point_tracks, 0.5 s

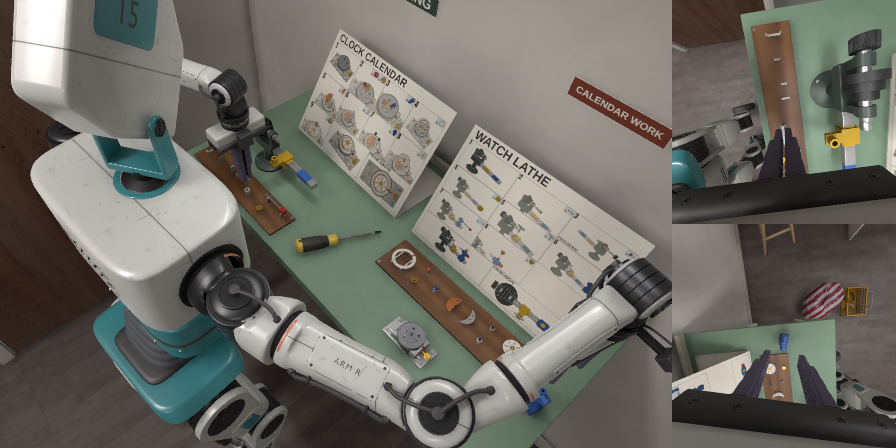R 383 239 848, -1 61 79, -90 34 -27, 50. L -226 -125 1260, -1 61 79, 77 -50 40, 5. Base. Camera 1003, 1 -61 -79
0: (594.0, 334.6, 0.753)
1: (580.4, 357.4, 0.858)
2: (547.7, 374.8, 0.838)
10: (237.0, 136.5, 1.165)
11: (248.2, 170.3, 1.265)
12: (239.8, 174.9, 1.255)
base: (0.000, 0.000, 0.000)

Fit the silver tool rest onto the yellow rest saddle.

0: (594.0, 334.6, 0.753)
1: (580.4, 357.4, 0.858)
2: (547.7, 374.8, 0.839)
10: (259.7, 105.8, 1.133)
11: (268.4, 143.3, 1.232)
12: (261.5, 147.0, 1.224)
